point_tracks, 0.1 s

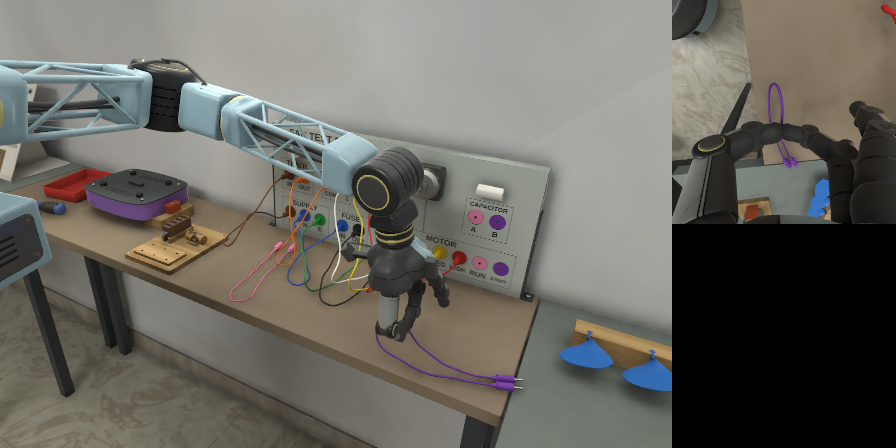R 122 177 829, 17 87 47, 53 -48 70, 0, tips 0 -13 159, 30 94 176, 0 5 162, -30 94 176. Camera 601, 2 -89 -45
0: (398.3, 268.3, 0.772)
1: (403.0, 329.1, 0.822)
2: (408.0, 321.8, 0.836)
3: (0.000, -0.013, 0.159)
4: (0.030, 0.094, 0.176)
5: (0.000, 0.005, 0.162)
6: (-0.030, 0.094, 0.176)

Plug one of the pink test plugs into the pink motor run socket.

0: (389.4, 278.7, 0.788)
1: (394.0, 337.3, 0.839)
2: (398.8, 329.9, 0.853)
3: (0.000, -0.003, 0.153)
4: (0.030, 0.094, 0.177)
5: (0.000, -0.012, 0.150)
